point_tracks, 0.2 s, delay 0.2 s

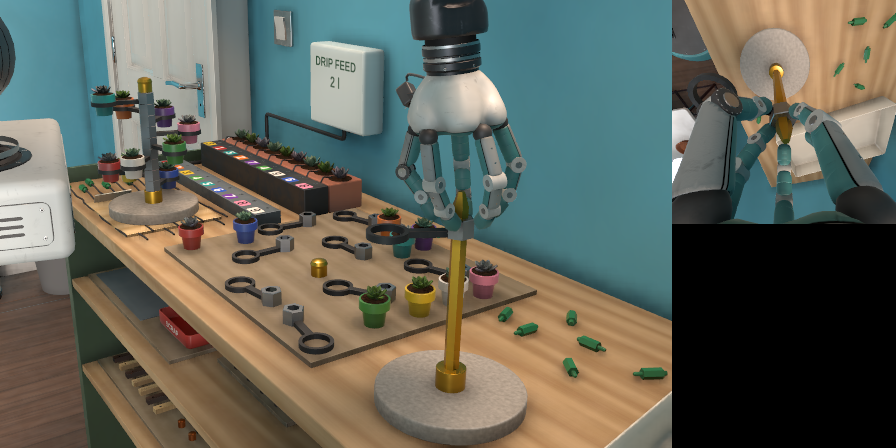R 138 -17 840, 12 95 29, 87 4 -49, 53, tips 0 -35 146, 21 -7 153, 20 28 146, -20 28 146, -18 -5 151. Camera 504, 0 -94 -33
0: (453.7, 98.0, 0.804)
1: (430.5, 206.6, 0.858)
2: (494.2, 208.9, 0.821)
3: (0.000, -0.035, 0.146)
4: (0.021, -0.007, 0.153)
5: (0.020, 0.028, 0.146)
6: (-0.020, 0.028, 0.146)
7: (-0.018, -0.005, 0.151)

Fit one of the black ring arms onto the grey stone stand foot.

0: (427.4, 125.1, 0.827)
1: (428.7, 234.9, 0.868)
2: (489.5, 224.1, 0.828)
3: (0.000, -0.034, 0.146)
4: (0.004, -0.003, 0.146)
5: (0.020, 0.029, 0.146)
6: (-0.020, 0.029, 0.146)
7: (-0.003, -0.002, 0.144)
